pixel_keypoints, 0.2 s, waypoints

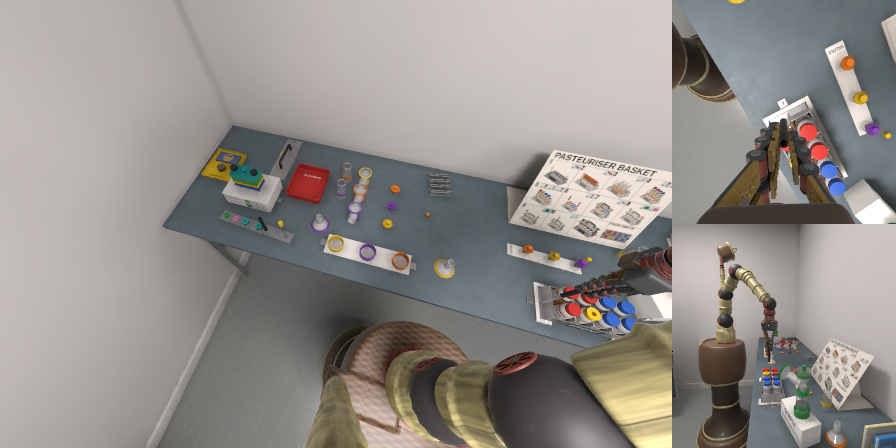R 693 174 675, 0 47 88, 67 -65 35, 11. Base. Camera 896, 0 -47 -88

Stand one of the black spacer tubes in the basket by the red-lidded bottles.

R799574501751599503754589499 B500500500
